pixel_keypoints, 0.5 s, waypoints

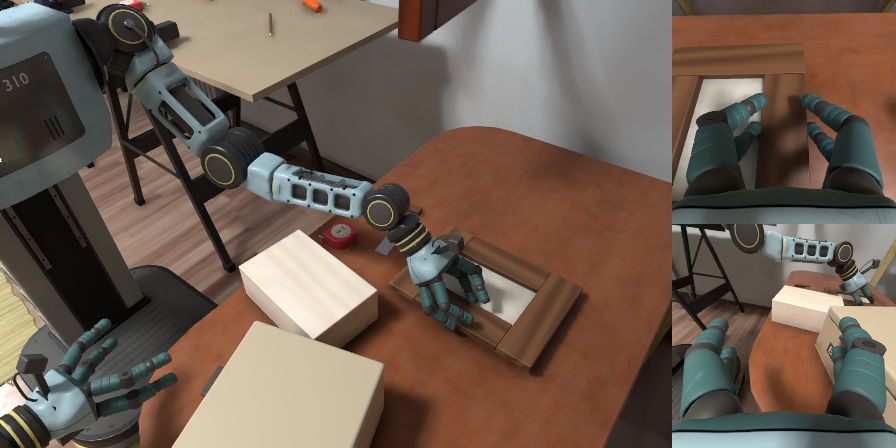R -284 180 652, 55 -42 72, 84 24 -49, 112, tips 19 -66 131, 19 66 131, -19 66 131, -19 -66 131. L 223 142 792, 63 78 4, -66 55 -51, 35, tips 19 26 131, 19 -25 131, -19 -34 133, -19 33 132. Camera 697, -6 -74 -67

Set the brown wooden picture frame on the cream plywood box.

R213782501 L584531486619632485637598488t500501500i500499500m500542483r500459483
